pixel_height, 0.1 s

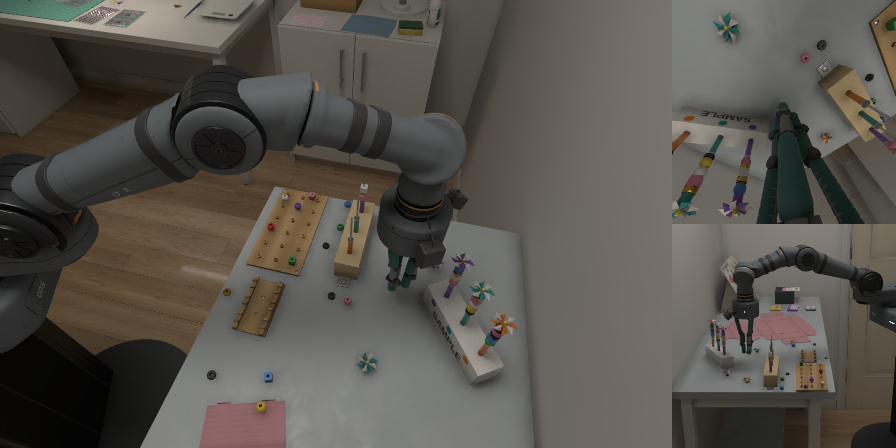R 117 582 361, 0 100 1, -97 0 25, 13. Base. Camera 647, 1 77 64, 100 -1 0

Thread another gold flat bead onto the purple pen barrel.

R390248105500500501487
